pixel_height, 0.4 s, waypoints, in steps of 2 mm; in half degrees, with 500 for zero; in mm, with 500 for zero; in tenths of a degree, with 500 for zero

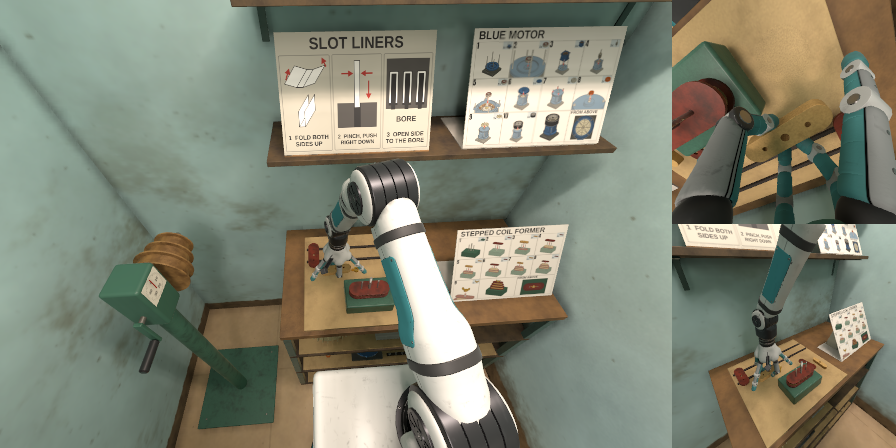R 5 886 571, -1 100 1, -16 -1 99, 30, tips 0 -24 146, 96 -31 142, 12 19 146, -12 19 146, -100 -33 140. Base. Camera 1805, 0 74 67, 100 0 0

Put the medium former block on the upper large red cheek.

R356266494500497500485t500516492i497501502m495487494r505488494l500500500 B500500500
